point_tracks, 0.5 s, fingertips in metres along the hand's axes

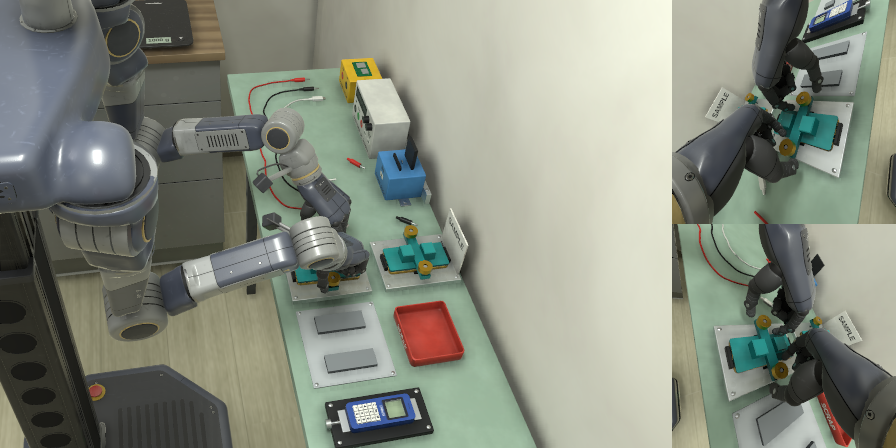R -5 99 1366, -9 69 72, 53 -58 62, 26, tips 15 18 124, 15 76 125, 6 43 74, -10 40 66, -21 39 60. L -27 32 1427, -9 68 72, -84 -44 31, 26, tips 15 -19 124, 15 -75 125, 6 -44 74, -10 -40 66, -21 -40 59. Base. Camera 1957, 9 -69 -72
0: (338.2, 232.5, 1.279)
1: (325.5, 283.8, 1.351)
2: (338.6, 268.3, 1.380)
3 thumb: (0.015, 0.018, 0.124)
4 index: (0.015, 0.076, 0.125)
5 middle: (0.006, 0.043, 0.074)
6 ring: (-0.010, 0.040, 0.066)
7 little: (-0.021, 0.039, 0.060)
10: (326.5, 195.3, 1.340)
11: (311.5, 234.0, 1.434)
12: (331.3, 244.4, 1.420)
13 thumb: (0.015, -0.019, 0.124)
14 index: (0.015, -0.075, 0.125)
15 middle: (0.006, -0.044, 0.074)
16 ring: (-0.010, -0.040, 0.066)
17 little: (-0.021, -0.040, 0.059)
base: (0.000, 0.000, 0.000)

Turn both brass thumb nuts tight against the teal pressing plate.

0: (338.8, 232.0, 1.280)
1: (331.0, 284.4, 1.351)
2: (334.2, 267.1, 1.381)
3 thumb: (0.015, 0.023, 0.124)
4 index: (0.015, 0.072, 0.125)
5 middle: (0.005, 0.043, 0.074)
6 ring: (-0.010, 0.040, 0.065)
7 little: (-0.021, 0.039, 0.059)
10: (326.8, 195.0, 1.343)
11: (311.5, 236.1, 1.432)
12: (331.4, 241.7, 1.427)
13 thumb: (0.015, -0.023, 0.124)
14 index: (0.015, -0.070, 0.125)
15 middle: (0.006, -0.043, 0.074)
16 ring: (-0.010, -0.039, 0.066)
